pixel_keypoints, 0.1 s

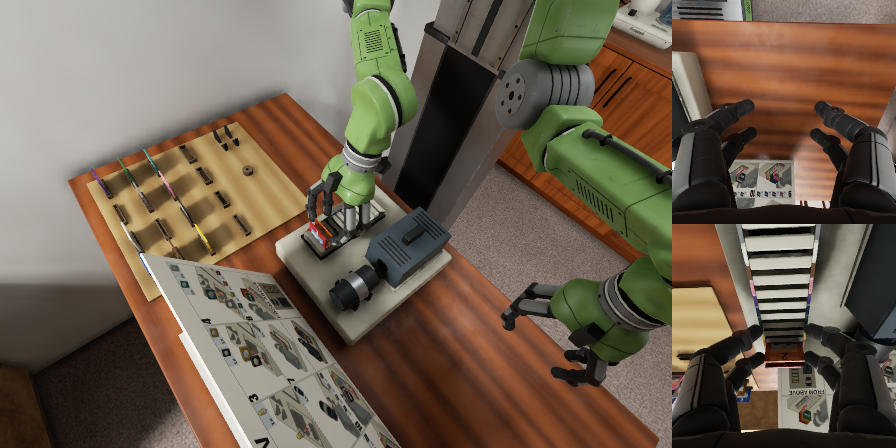R -9 0 628, -30 66 69, 62 68 -39, 46, tips 19 -31 146, 18 31 146, -18 31 147, -18 -31 146. L 301 169 484, -8 54 84, 62 68 -38, 67, tips 18 41 146, 18 -41 146, -18 -41 146, -18 41 146. Base. Camera 623, 8 -54 -83

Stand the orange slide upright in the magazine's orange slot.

R515425495482477499507519492t500494500i500506500m500504499r500496499 L764632500730710498677633502t500500500i500499500m500499500r500500500 B500500500
